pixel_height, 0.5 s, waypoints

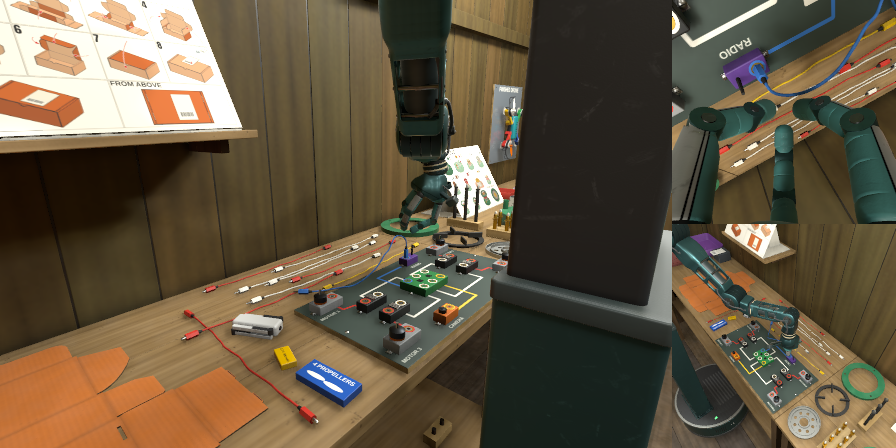R 183 272 950, -47 88 7, -88 -47 8, 18, tips 0 -17 152, 16 9 152, -15 9 152. Base. Camera 396, -1 27 96, 100 3 0

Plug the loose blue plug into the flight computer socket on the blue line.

R407223127500500500502t500499500i500500500m499501500 B500500500
